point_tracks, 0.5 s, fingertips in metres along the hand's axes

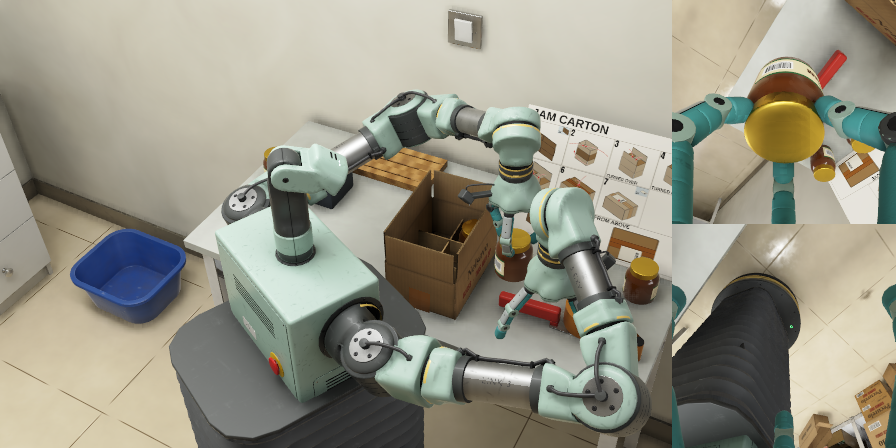R 355 164 1423, 7 75 65, -31 64 -70, 142, tips 0 -82 147, 71 41 147, -71 41 147. L 334 29 1590, 11 78 61, -56 -46 69, 50, tips 0 33 146, 28 -17 146, -29 -17 146. Base. Camera 1380, -7 -75 -65
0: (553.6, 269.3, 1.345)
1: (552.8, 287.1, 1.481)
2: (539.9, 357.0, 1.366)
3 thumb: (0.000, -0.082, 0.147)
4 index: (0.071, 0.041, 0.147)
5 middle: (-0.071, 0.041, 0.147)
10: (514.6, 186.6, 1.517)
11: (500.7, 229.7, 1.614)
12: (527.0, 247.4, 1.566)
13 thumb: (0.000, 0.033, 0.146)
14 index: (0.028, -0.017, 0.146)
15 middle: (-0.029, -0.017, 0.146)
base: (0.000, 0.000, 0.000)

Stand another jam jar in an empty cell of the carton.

0: (554.1, 268.0, 1.348)
1: (553.1, 286.2, 1.483)
2: (540.5, 355.5, 1.369)
10: (515.0, 185.1, 1.519)
11: (503.8, 230.3, 1.611)
12: (524.5, 244.0, 1.573)
13 thumb: (0.000, 0.003, 0.133)
14 index: (-0.012, 0.003, 0.120)
15 middle: (0.012, 0.005, 0.118)
base: (0.016, -0.001, 0.230)
